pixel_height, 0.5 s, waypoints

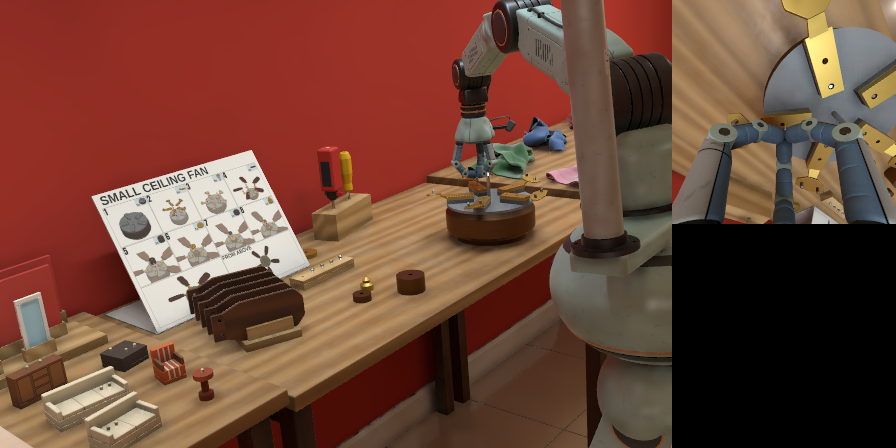R 292 489 1910, 0 100 -1, -40 -1 -92, 3, tips 0 -9 133, 9 5 132, -8 5 133. Base. Camera 617, -3 29 96, 99 11 0

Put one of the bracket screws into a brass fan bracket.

R476179119500501501497t500505496i491496494m508496494 B500500500
